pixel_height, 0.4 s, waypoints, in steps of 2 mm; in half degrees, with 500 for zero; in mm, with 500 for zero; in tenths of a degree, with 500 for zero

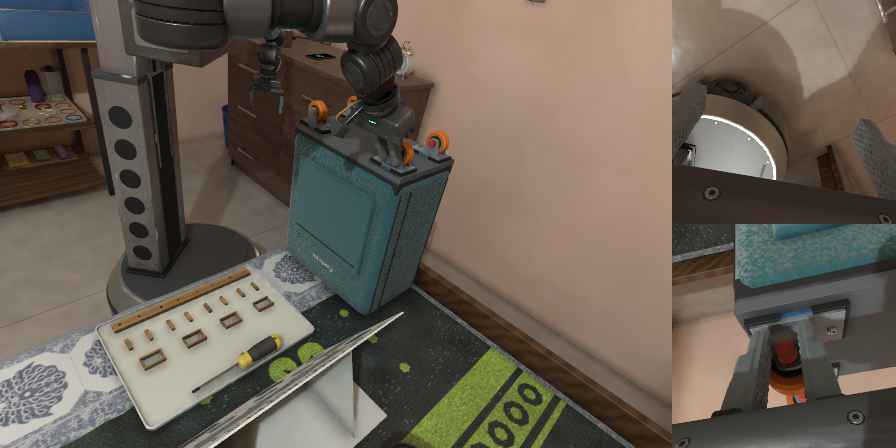R 152 297 709, 38 85 36, -70 1 71, 22. L -211 544 1609, 0 100 -1, 100 0 -3, 110. Base. Camera 1217, 8 55 83, 99 -15 0

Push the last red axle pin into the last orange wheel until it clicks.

R386155460 L265107336 B500500500
